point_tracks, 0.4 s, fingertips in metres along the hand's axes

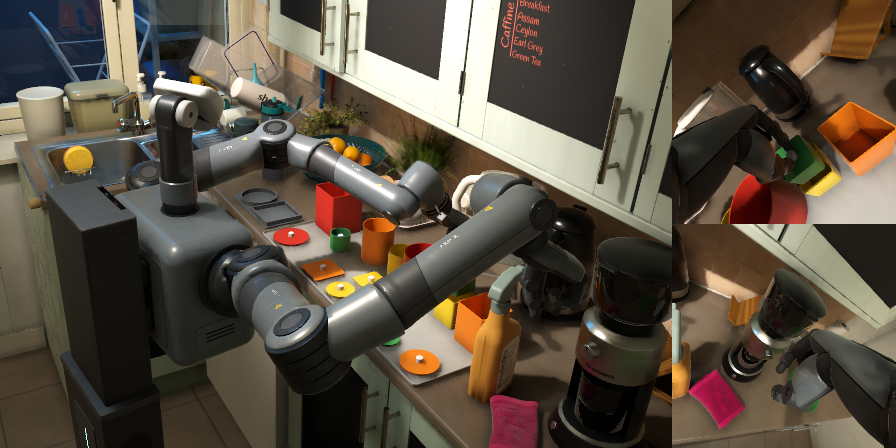R 330 133 1118, -4 89 45, 100 1 5, 8, tips 17 29 123, 25 63 125, 6 44 75, -13 41 66. L 267 81 1555, -3 89 45, -91 16 -38, 1, tips 16 -34 123, 25 -59 124, 6 -44 66, -13 -43 58. Base. Camera 1826, 4 -89 -45
0: (560.6, 240.5, 1.064)
1: (538.1, 308.3, 1.118)
2: (555.6, 308.4, 1.119)
3 thumb: (0.017, 0.029, 0.123)
4 index: (0.025, 0.063, 0.125)
5 middle: (0.006, 0.044, 0.075)
6 ring: (-0.013, 0.041, 0.066)
10: (464.3, 210.5, 1.502)
11: (454.2, 261.4, 1.551)
12: (462.3, 259.6, 1.559)
13 thumb: (0.016, -0.034, 0.123)
14 index: (0.025, -0.059, 0.124)
15 middle: (0.006, -0.044, 0.066)
16 ring: (-0.013, -0.043, 0.058)
base: (0.000, 0.000, 0.000)

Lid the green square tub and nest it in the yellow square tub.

0: (560.5, 240.5, 1.064)
1: (538.0, 308.2, 1.118)
2: (555.5, 308.3, 1.119)
5 middle: (0.006, 0.044, 0.074)
10: (461.8, 222.3, 1.513)
11: (451.8, 272.4, 1.563)
12: (459.8, 270.7, 1.571)
13 thumb: (0.017, -0.039, 0.122)
14 index: (0.025, -0.055, 0.123)
